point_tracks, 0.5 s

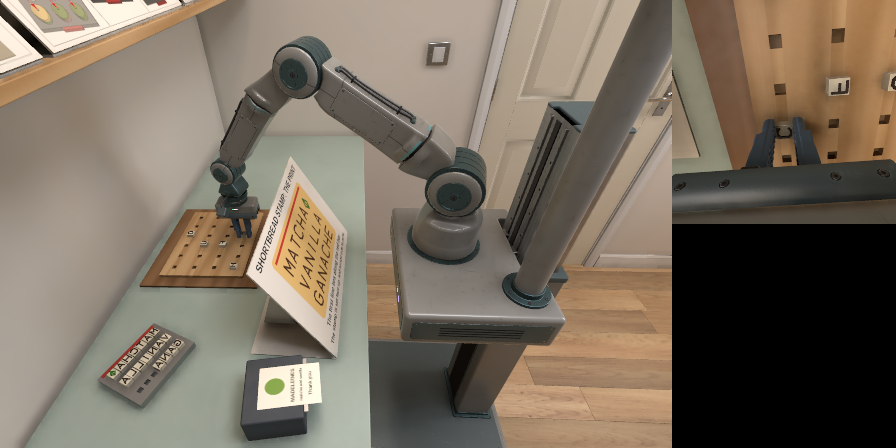R -276 27 1044, 2 77 64, -100 -1 4, 19. Base. Camera 710, -3 -77 -64
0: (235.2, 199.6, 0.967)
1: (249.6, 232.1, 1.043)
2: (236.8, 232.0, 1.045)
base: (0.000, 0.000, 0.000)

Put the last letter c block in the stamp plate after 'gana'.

0: (231.5, 195.3, 0.944)
1: (245.0, 228.9, 1.020)
2: (235.3, 228.7, 1.022)
